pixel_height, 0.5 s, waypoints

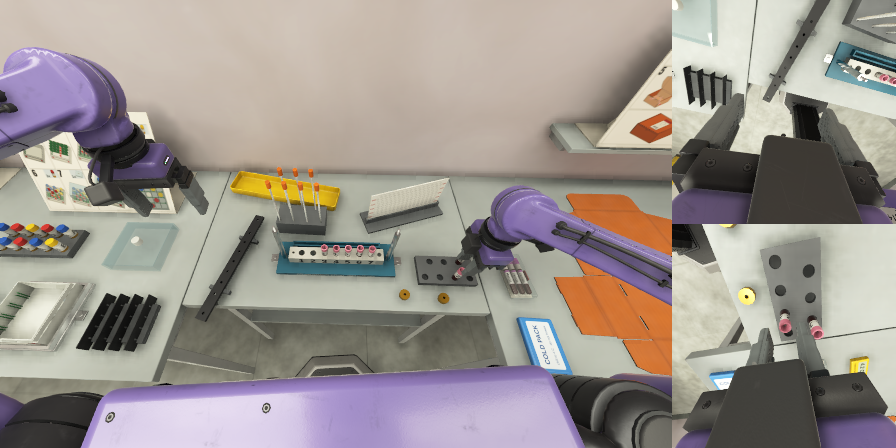R 315 543 249, -1 100 0, 3 0 100, 31. L -301 357 280, 0 100 0, 100 0 5, 94. Base. Head -3 56. Camera 648, 0 83 56, 100 0 0

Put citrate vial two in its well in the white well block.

R461270062500500499500 L172205291 B500500500 E500500
